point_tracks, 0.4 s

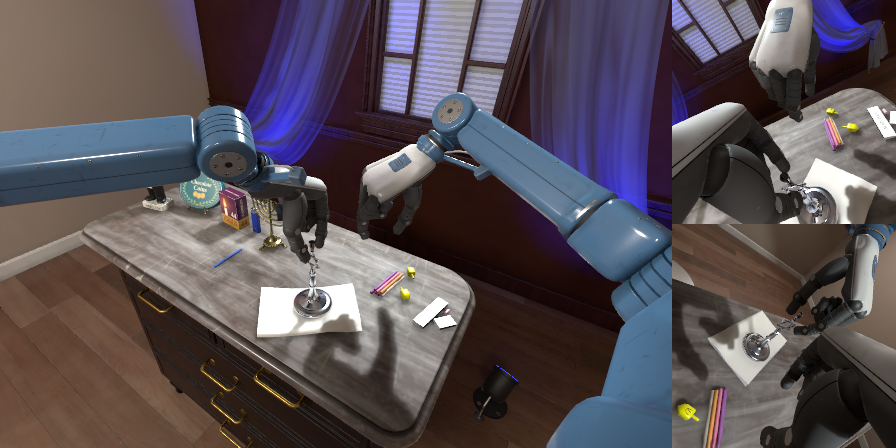R 105 13 769, -9 73 67, -95 14 -28, 37, tips 21 26 177, 22 107 178, 9 62 106, -14 57 94, -30 55 85. L -49 45 679, 12 87 47, -48 47 -74, 15, tips 21 -41 177, 22 -93 178, 9 -62 105, -14 -57 93, -30 -56 84. Camera 567, 3 -84 -54
0: (391.6, 186.0, 0.688)
1: (392.5, 226.8, 0.777)
2: (369.5, 230.6, 0.761)
3: (0.021, 0.026, 0.177)
4: (0.022, 0.107, 0.178)
5: (0.009, 0.062, 0.106)
6: (-0.014, 0.057, 0.094)
7: (-0.030, 0.055, 0.085)
10: (300.4, 190.6, 0.623)
11: (305.9, 250.2, 0.666)
12: (315.3, 241.1, 0.692)
13: (0.021, -0.041, 0.177)
14: (0.022, -0.093, 0.178)
15: (0.009, -0.062, 0.105)
16: (-0.014, -0.057, 0.093)
17: (-0.030, -0.056, 0.084)

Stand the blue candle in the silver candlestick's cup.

3: (0.022, 0.026, 0.177)
4: (0.021, 0.107, 0.178)
10: (298.4, 164.4, 0.597)
11: (304.3, 228.2, 0.640)
12: (313.9, 219.6, 0.667)
13: (0.022, -0.041, 0.177)
14: (0.021, -0.093, 0.179)
